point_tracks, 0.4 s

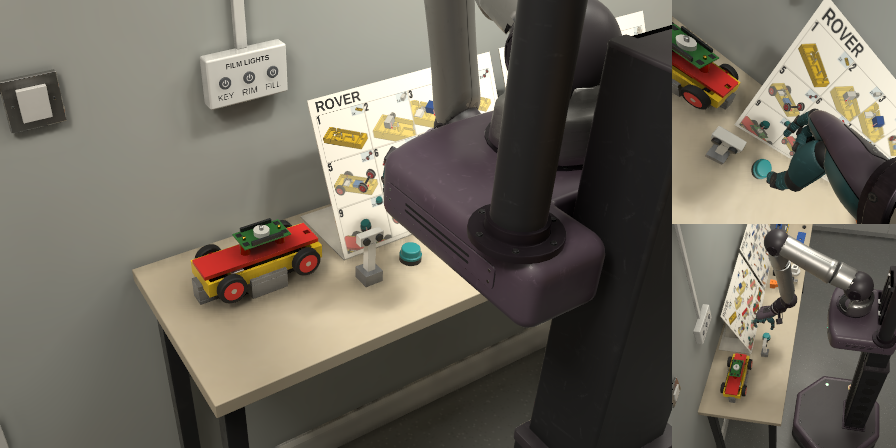R 117 -32 1371, 0 81 58, -51 -50 70, 42, tips 15 8 125, 15 86 125, 6 43 74, -10 41 66, -21 39 59. Base. Camera 884, -1 -82 -57
0: (404.3, 146.2, 1.301)
1: (410.9, 213.6, 1.349)
2: (391.1, 196.9, 1.392)
3: (0.015, 0.008, 0.125)
4: (0.015, 0.086, 0.125)
5: (0.006, 0.043, 0.074)
6: (-0.010, 0.041, 0.066)
7: (-0.021, 0.039, 0.059)
base: (0.000, 0.000, 0.000)

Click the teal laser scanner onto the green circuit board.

0: (416.2, 164.5, 1.328)
1: (422.6, 230.0, 1.375)
2: (402.9, 213.4, 1.419)
3: (0.014, 0.008, 0.125)
